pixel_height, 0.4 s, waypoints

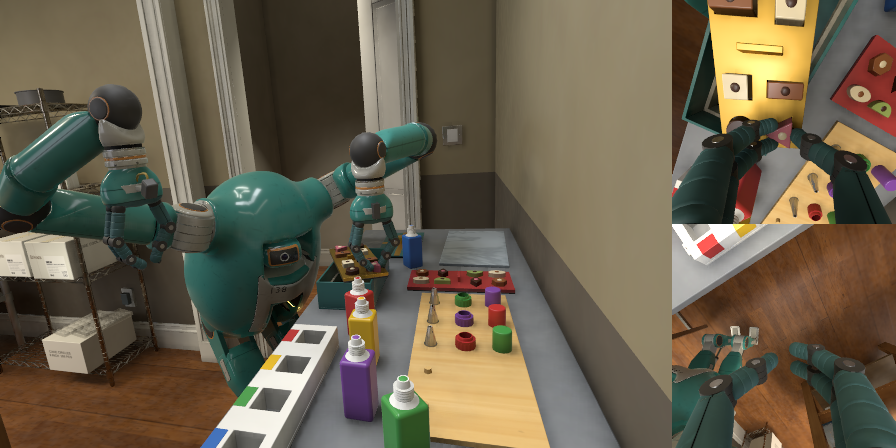R -328 181 631, 0 100 0, -65 0 -76, 12, tips 0 -15 145, 12 14 146, -12 14 147. L 59 287 819, 0 100 -1, 99 0 17, 12, tips 0 15 146, 12 -15 146, -12 -13 147. Base. Camera 378, -2 23 97, 100 9 0

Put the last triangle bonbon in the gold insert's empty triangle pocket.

R145257195500500500499t500500500i500500500m500500500 L374261090500500500499t500501500i500501500m500501500 B500500500
